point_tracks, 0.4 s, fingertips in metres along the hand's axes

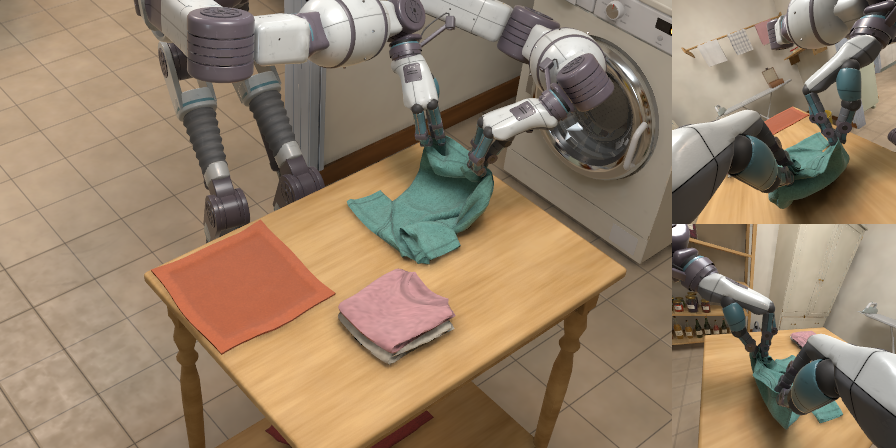R 204 -178 1939, 30 79 54, -8 58 -81, 0, tips 20 52 153, 30 63 155, 4 59 153. L 282 -120 1869, -35 68 64, 84 -7 54, 0, tips 22 -47 154, 30 -65 156, 4 -60 153. Base. Camera 2073, 3 -75 -66
0: (420.2, 84.5, 1.874)
1: (434.9, 133.1, 1.947)
2: (435.0, 138.1, 1.930)
3 thumb: (0.020, 0.052, 0.153)
4 index: (0.030, 0.063, 0.155)
5 middle: (0.004, 0.059, 0.153)
10: (507.1, 115.7, 1.793)
11: (482.2, 161.7, 1.875)
12: (474.5, 162.1, 1.864)
13 thumb: (0.022, -0.047, 0.154)
14 index: (0.030, -0.065, 0.156)
15 middle: (0.004, -0.060, 0.153)
base: (0.000, 0.000, 0.000)

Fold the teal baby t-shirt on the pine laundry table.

0: (431.1, 92.7, 1.911)
1: (445.3, 140.7, 1.982)
2: (445.3, 145.5, 1.965)
3 thumb: (0.026, 0.090, 0.134)
4 index: (0.028, 0.036, 0.141)
5 middle: (0.007, 0.049, 0.148)
10: (518.6, 124.0, 1.831)
11: (492.1, 169.1, 1.910)
12: (484.8, 169.2, 1.899)
13 thumb: (0.027, -0.089, 0.135)
14 index: (0.028, -0.035, 0.142)
15 middle: (0.007, -0.049, 0.147)
